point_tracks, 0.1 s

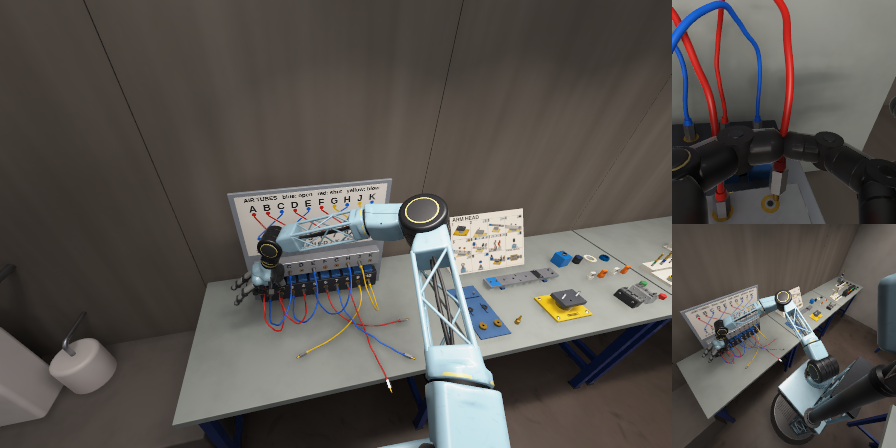R -275 265 1010, -27 74 61, -94 -5 -35, 0, tips 0 -11 157, 30 95 176, 0 7 159, -30 109 170. Base. Head -9 36. Camera 1004, 0 -81 -58
0: (266.8, 272.4, 0.937)
1: (265.9, 292.1, 1.014)
2: (260.5, 292.3, 1.007)
3: (0.000, -0.011, 0.157)
4: (0.030, 0.095, 0.176)
5: (0.000, 0.007, 0.159)
6: (-0.030, 0.109, 0.170)
base: (0.000, 0.000, 0.000)
head: (-0.151, 0.621)

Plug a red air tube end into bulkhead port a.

0: (267.1, 271.2, 0.947)
1: (266.3, 290.9, 1.023)
2: (260.9, 291.1, 1.016)
3: (0.000, 0.005, 0.146)
4: (0.030, 0.094, 0.176)
5: (0.000, -0.018, 0.140)
6: (-0.030, 0.108, 0.170)
head: (-0.154, 0.622)
